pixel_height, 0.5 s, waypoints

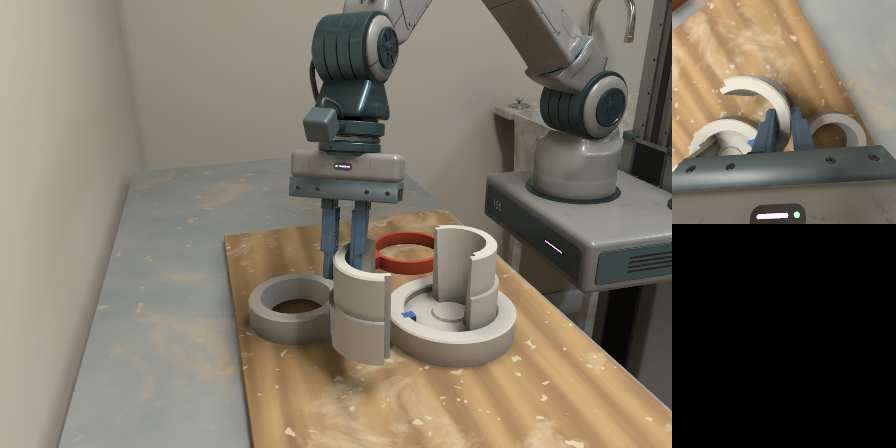R -2 286 556, -8 96 -28, -97 -1 25, 16. Base. Camera 416, -1 39 92, 100 3 0

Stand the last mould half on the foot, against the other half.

R401236138501479498484 B500500500
